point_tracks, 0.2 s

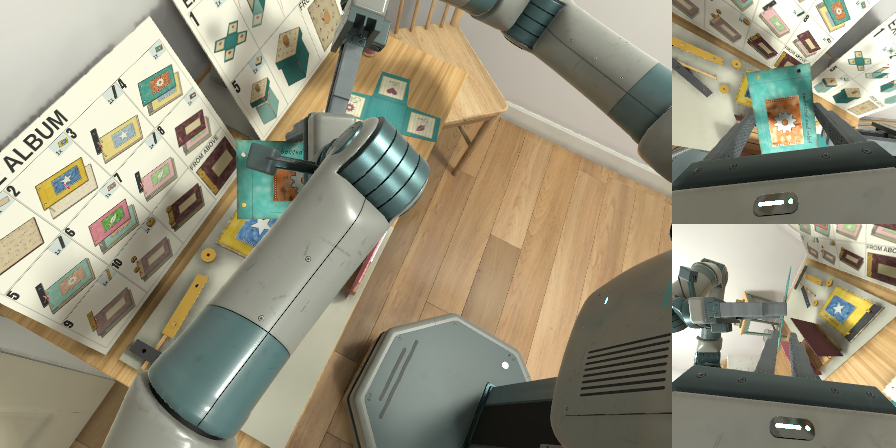R -5 -146 614, -25 97 4, -19 -9 98, 20. L -56 -62 598, -35 -7 94, 0 -100 -7, 109. Base. Camera 732, 13 -42 -90
0: (352.3, 40.4, 0.609)
1: (333.8, 120.0, 0.595)
2: (328.9, 124.0, 0.634)
10: (322.0, 176.1, 0.486)
11: (294.8, 132.8, 0.593)
12: (295.2, 225.0, 0.602)
base: (0.000, 0.000, 0.000)

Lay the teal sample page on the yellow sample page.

0: (353.1, 40.8, 0.607)
1: (334.1, 121.1, 0.594)
2: (329.3, 124.6, 0.633)
10: (316.9, 165.4, 0.458)
11: (298.7, 126.8, 0.572)
12: (284.3, 219.6, 0.571)
